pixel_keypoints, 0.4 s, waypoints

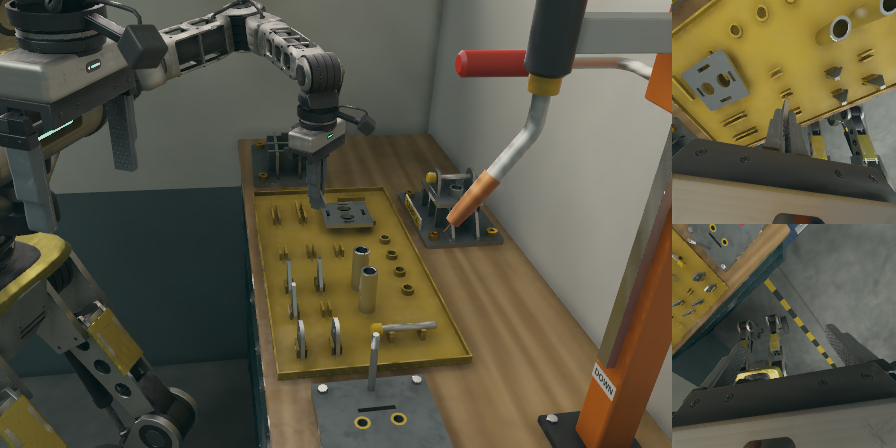R -215 -34 557, -4 86 50, -27 47 -84, 110. L -34 -60 1134, -4 87 49, -50 41 -76, 5. Base. Camera 653, 4 -87 -50

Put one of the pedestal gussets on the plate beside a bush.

R229232500293396500202492500 L474313598474406595471400592 B500500500
